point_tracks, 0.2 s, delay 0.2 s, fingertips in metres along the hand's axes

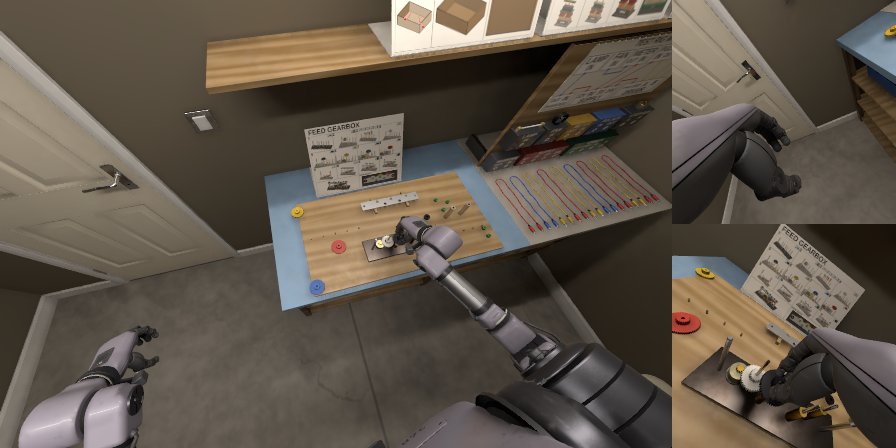R 241 49 827, -7 45 89, -25 -87 42, 13, tips 18 34 126, 22 63 128, 5 61 127, -15 92 122, -35 82 110. L -477 322 582, 0 47 88, 49 77 -41, 44, tips 15 -18 124, 23 -76 126, 5 -76 125, -13 -76 122, -34 -77 109. Base. Head -29 62. Camera 871, 0 -47 -88
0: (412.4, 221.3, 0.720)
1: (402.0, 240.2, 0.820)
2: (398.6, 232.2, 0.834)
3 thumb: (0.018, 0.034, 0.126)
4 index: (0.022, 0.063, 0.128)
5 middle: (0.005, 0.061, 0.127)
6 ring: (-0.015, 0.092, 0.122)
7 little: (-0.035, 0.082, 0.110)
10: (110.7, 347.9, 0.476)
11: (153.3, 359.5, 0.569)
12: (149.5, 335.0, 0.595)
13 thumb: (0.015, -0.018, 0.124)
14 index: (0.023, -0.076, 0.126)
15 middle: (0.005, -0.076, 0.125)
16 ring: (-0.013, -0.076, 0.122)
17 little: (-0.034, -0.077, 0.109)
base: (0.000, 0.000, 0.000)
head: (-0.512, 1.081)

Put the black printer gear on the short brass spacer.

0: (409.5, 226.1, 0.749)
1: (399.2, 242.2, 0.852)
2: (397.2, 237.5, 0.860)
3 thumb: (0.018, 0.045, 0.123)
4 index: (0.021, 0.057, 0.126)
5 middle: (0.005, 0.054, 0.125)
7 little: (-0.035, 0.083, 0.110)
10: (110.7, 347.8, 0.476)
11: (153.4, 359.4, 0.569)
12: (149.6, 334.9, 0.595)
13 thumb: (0.014, -0.017, 0.124)
14 index: (0.024, -0.076, 0.126)
16 ring: (-0.014, -0.076, 0.122)
17 little: (-0.035, -0.077, 0.109)
head: (-0.510, 1.079)
